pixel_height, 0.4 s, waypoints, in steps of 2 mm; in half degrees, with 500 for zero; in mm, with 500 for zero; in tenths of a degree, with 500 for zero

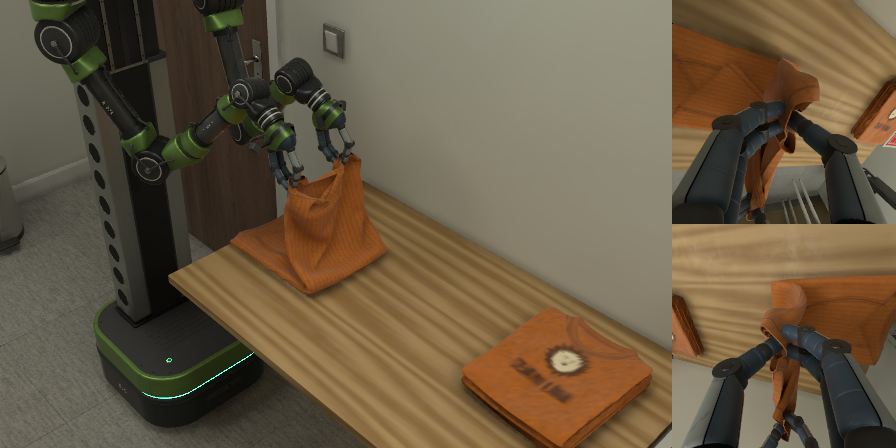R -110 1055 1670, 22 95 -21, -69 31 66, 0, tips 0 -8 146, 12 5 147, -12 5 146. L 10 1055 1782, 26 95 -16, 81 -31 -51, 0, tips 0 9 146, 12 -7 146, -12 -5 147. Base. Camera 2109, 0 58 82, 100 0 0

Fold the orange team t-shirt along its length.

R295183527501500501500t500517491i500486493m500489494 L344159527501500501500t500484492i500512495m500513494 B488498500
